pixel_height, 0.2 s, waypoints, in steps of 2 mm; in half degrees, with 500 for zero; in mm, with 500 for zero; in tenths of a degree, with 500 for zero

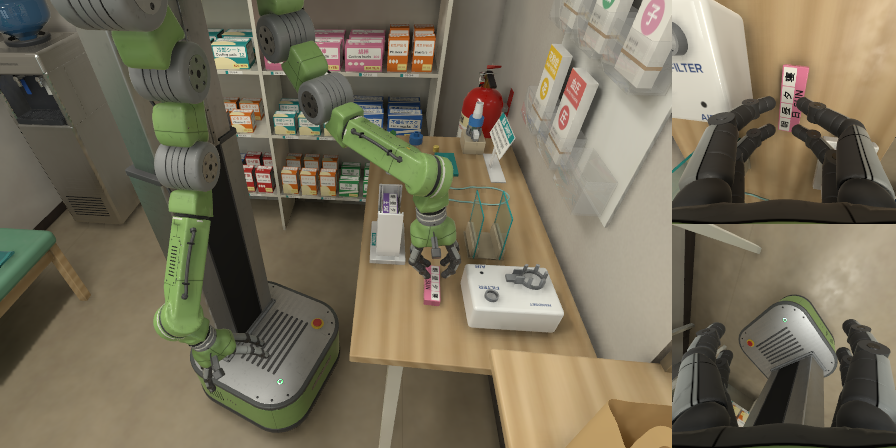R -272 903 512, 26 96 13, -86 29 -42, 126, tips 18 -74 147, 18 74 147, -18 74 147, -18 -74 147. L 208 676 616, 19 98 -2, -98 19 11, 22, tips 19 21 147, 18 -17 147, -18 -18 147, -18 18 147. Base. Camera 1508, -2 66 75, 100 3 0

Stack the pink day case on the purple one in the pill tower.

R236364302500501499500t500500500i500500500m500500500r500500500 L435267415501500510526t500510499i500486499m500486500r500514500 B500501500
